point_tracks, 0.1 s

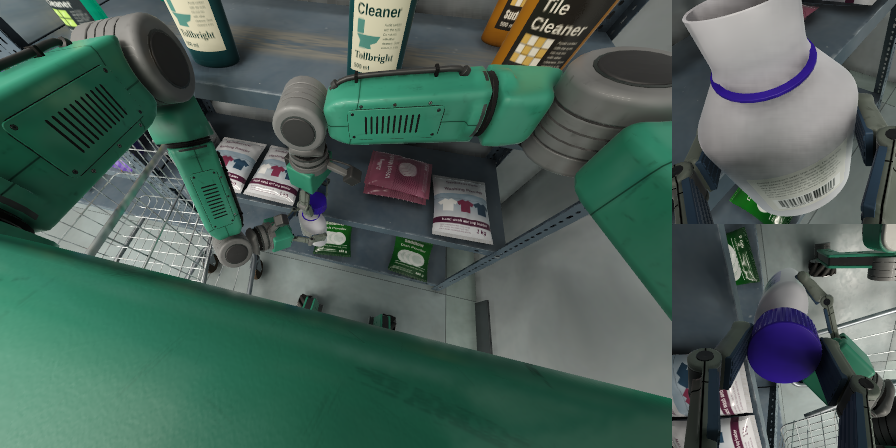R -46 -50 506, 0 48 88, -51 75 -41, 46. L -60 -5 622, 81 -26 53, 51 76 -40, 87. Base. Camera 640, 0 -47 -88
0: (309.2, 162.9, 0.401)
1: (322.3, 190.5, 0.520)
2: (306.2, 211.5, 0.493)
10: (272.3, 233.7, 0.559)
11: (323.0, 236.4, 0.601)
12: (304.7, 207.3, 0.644)
base: (0.000, 0.000, 0.000)

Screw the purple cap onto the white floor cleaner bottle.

0: (307.2, 162.6, 0.402)
1: (318.7, 191.1, 0.520)
2: (306.1, 209.6, 0.496)
10: (272.4, 233.4, 0.557)
11: (322.3, 234.7, 0.601)
12: (305.6, 208.2, 0.640)
